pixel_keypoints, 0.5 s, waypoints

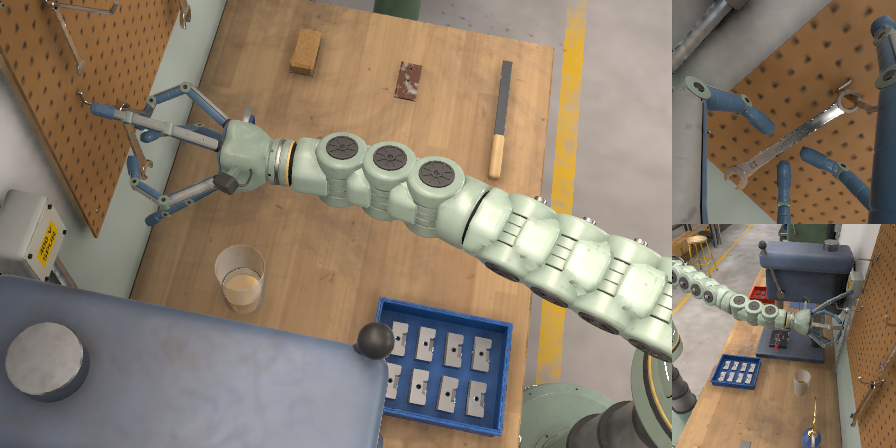R -276 -107 1045, -99 -14 10, 17 -87 47, 36, tips 0 -26 166, 128 -42 174, 14 19 165, -14 19 165, -132 -43 172. Camera 1372, 6 -43 -90

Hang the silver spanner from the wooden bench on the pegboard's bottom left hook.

R393400501298412500311354502t500499499i511496490m501501500r498503500l494498494
